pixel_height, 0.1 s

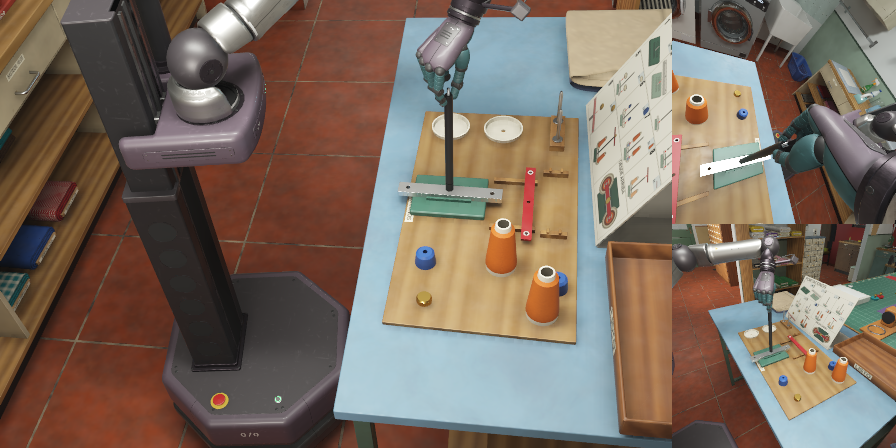R 101 911 1151, 0 100 -1, -76 0 -65, 4, tips 16 33 124, 16 60 125, 6 45 63, -10 43 56, -22 42 51. Base. Camera 1186, -8 73 68, 99 11 0

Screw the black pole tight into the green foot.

R447095276501447500504t499496500i500504500m500500501r500500500l500500500
